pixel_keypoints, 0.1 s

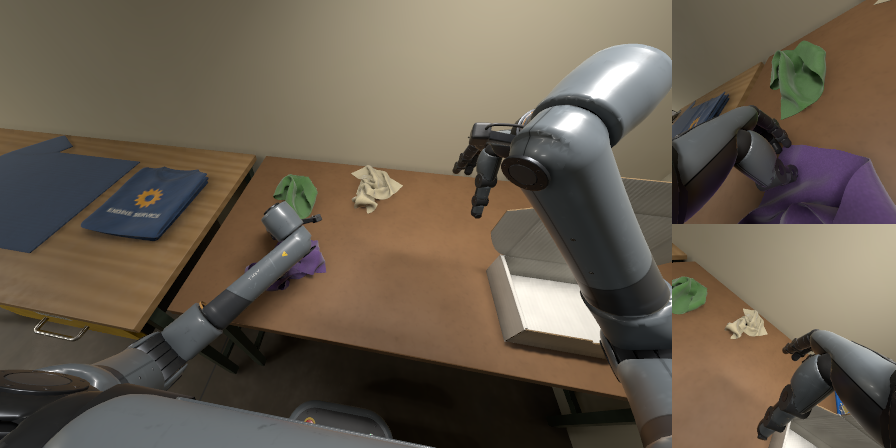R 246 -67 445, 0 66 75, 15 -74 65, 96, tips 17 -13 122, 29 106 123, 6 107 125, -18 107 121. L -158 45 768, 0 66 75, 46 66 -59, 27, tips 17 -24 123, 25 -68 125, 6 -69 125, -15 -69 121. Base. Head 9 49. Camera 625, 0 -66 -75

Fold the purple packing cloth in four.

R666349500 L443480501452527504448514497t500496500i499507499m500505500r500505500 B500500500
